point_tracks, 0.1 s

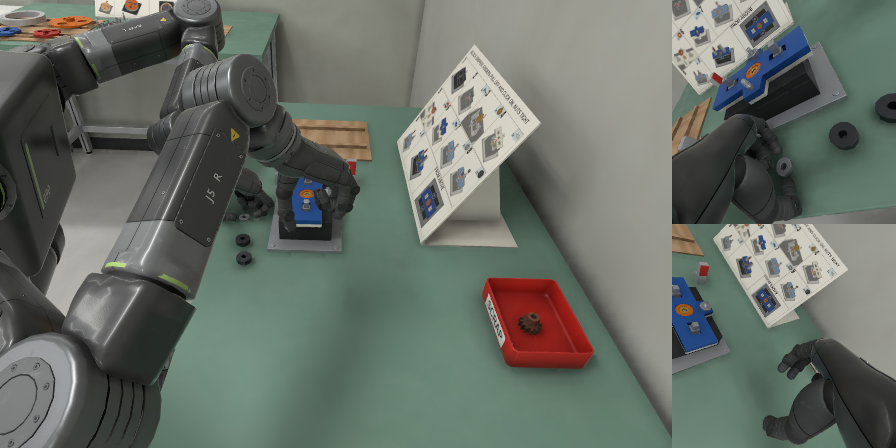R -31 -13 613, -4 78 62, 86 -28 42, 56, tips 15 12 125, 24 82 125, 6 82 125, -10 40 66, -21 39 59. L -188 -9 906, -4 78 62, -97 13 -22, 18, tips 17 -24 106, 17 -70 107, 6 -44 75, -10 -40 66, -22 -39 60. Base. Camera 557, 4 -78 -62
0: (313.8, 135.8, 0.538)
1: (288.2, 221.1, 0.597)
2: (336.0, 206.3, 0.628)
3: (0.015, 0.012, 0.125)
4: (0.024, 0.082, 0.125)
5: (0.006, 0.082, 0.125)
6: (-0.010, 0.040, 0.066)
7: (-0.021, 0.039, 0.059)
10: (238.6, 168.9, 0.832)
11: (235.0, 220.0, 0.902)
12: (253.6, 217.6, 0.910)
13: (0.017, -0.024, 0.106)
14: (0.017, -0.070, 0.107)
15: (0.006, -0.044, 0.075)
16: (-0.010, -0.040, 0.066)
17: (-0.022, -0.039, 0.060)
base: (0.000, 0.000, 0.000)

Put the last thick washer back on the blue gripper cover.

0: (313.7, 135.9, 0.538)
1: (288.1, 221.2, 0.597)
2: (336.0, 206.3, 0.628)
3: (0.015, 0.011, 0.125)
4: (0.024, 0.083, 0.125)
10: (238.6, 169.0, 0.832)
11: (236.0, 220.0, 0.903)
12: (252.6, 217.9, 0.910)
13: (0.018, -0.029, 0.106)
14: (0.017, -0.066, 0.108)
15: (0.007, -0.044, 0.074)
17: (-0.021, -0.039, 0.060)
